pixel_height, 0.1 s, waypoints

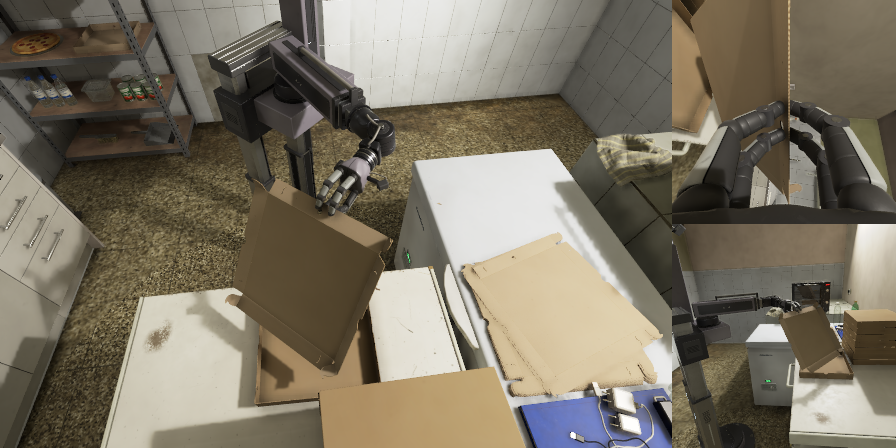R -34 611 509, -57 18 -80, -10 -98 -15, 0, tips 18 -5 145, 18 7 146, -18 7 146, -18 -5 145. Camera 990, -2 80 61, 100 2 0

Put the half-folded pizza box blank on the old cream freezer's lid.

R314212379500498500501t500511495i500479489m500478487r500515493
